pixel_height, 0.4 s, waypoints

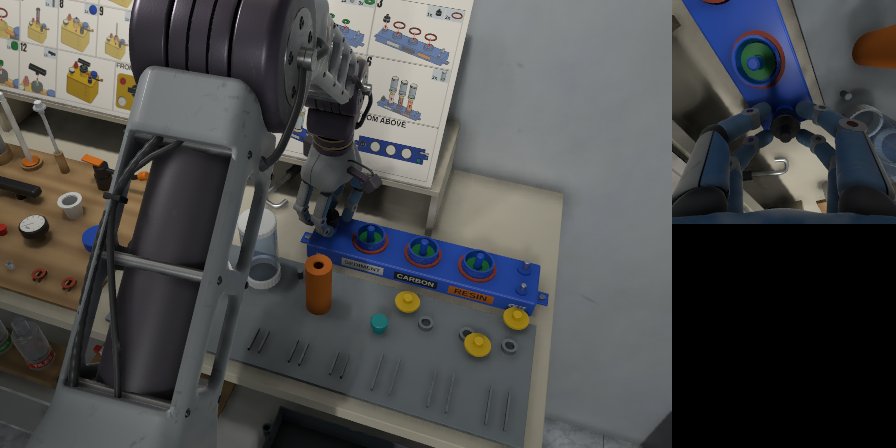R 3 680 677, -2 100 1, -66 0 -75, 27, tips 18 -21 147, 18 21 146, -18 22 146, -18 -21 147. Camera 748, 1 72 70, 100 -2 0

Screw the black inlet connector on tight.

R329215068500482500499t500500500i500500500m500500500r500501499
